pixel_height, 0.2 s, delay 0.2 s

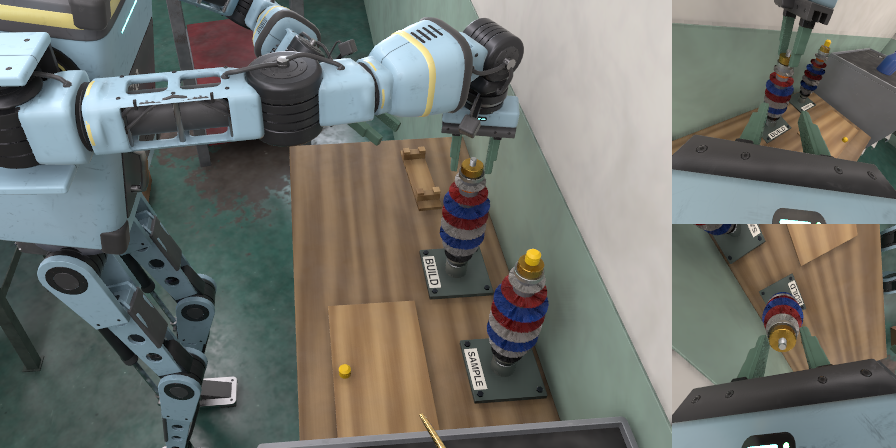R 210 697 846, 0 100 0, -99 0 15, 44. L 73 710 957, 72 31 -62, -65 -1 -76, 43. Base. Camera 971, -1 70 71, 100 2 0

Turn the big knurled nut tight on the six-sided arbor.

R471163273500397499500 L383130260500500500500
